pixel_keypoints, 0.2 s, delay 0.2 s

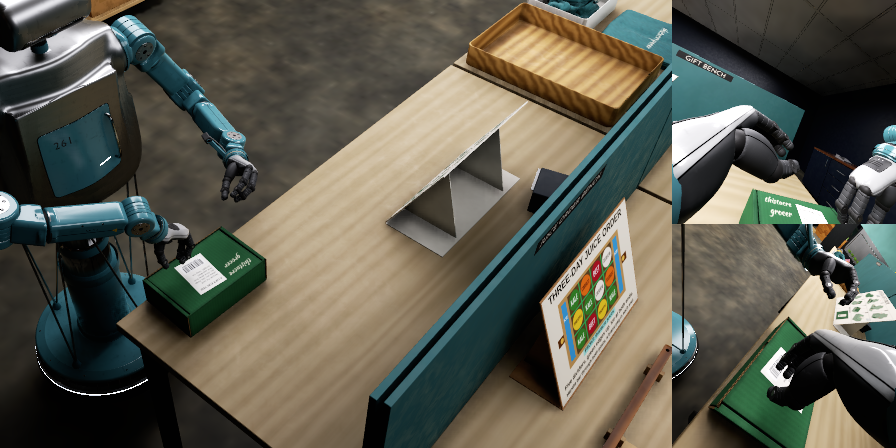R -390 87 1815, -11 78 61, 66 -41 63, 26, tips 15 27 124, 21 71 126, 4 67 125. L -259 -71 1866, -31 77 -55, -85 4 53, 16, tips 15 -31 124, 21 -62 125, 4 -63 125. Base. Camera 2300, 4 -70 -71

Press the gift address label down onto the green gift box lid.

R312502452312564462326550458t500500500i500496499m500500500 L412402500388456501401454499t500500500i500500500m500500500 B500500500
